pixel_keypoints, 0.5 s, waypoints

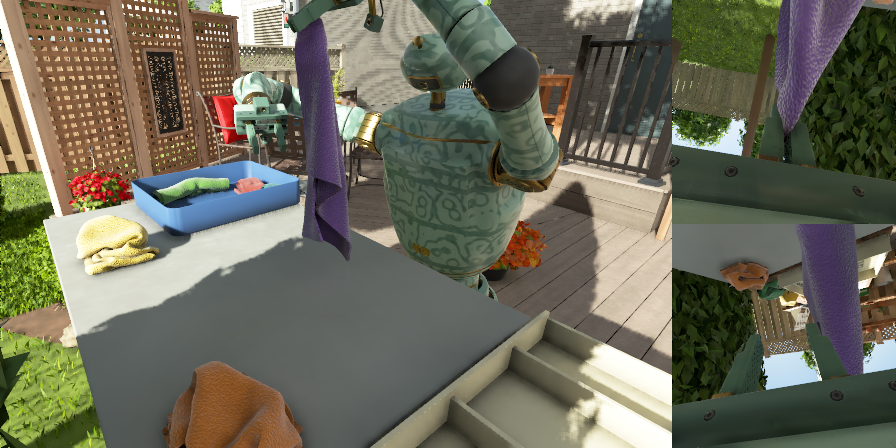R -137 -160 798, 29 74 -60, 94 -12 31, 44. L -59 -314 603, -73 67 -16, 49 34 -80, 3. Base. Camera 1232, 1 -92 -39

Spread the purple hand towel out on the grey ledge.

R423333500417384500448381499 L517139500465197503459199497 B500500500
